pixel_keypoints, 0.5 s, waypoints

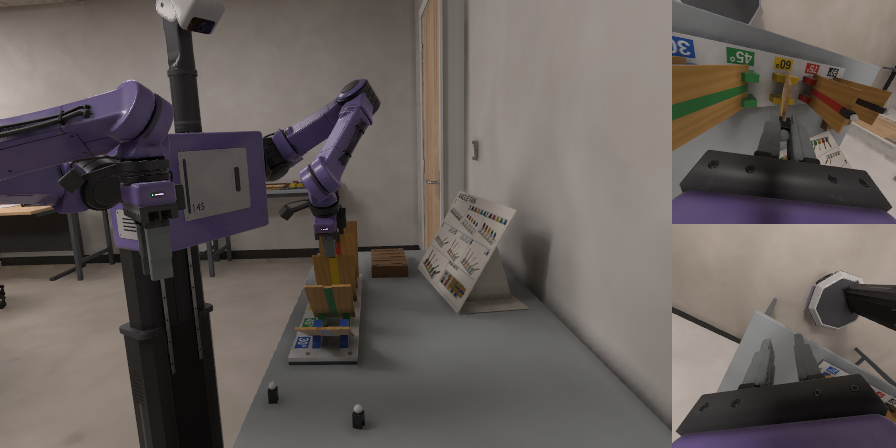R -253 61 655, 5 98 19, -60 -12 79, 30. L -14 58 1117, 8 74 67, 4 -67 74, 15. Base. Camera 472, -5 -98 -19

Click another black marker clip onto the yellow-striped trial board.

R311437500 L488485506494537501493545511 B500500500
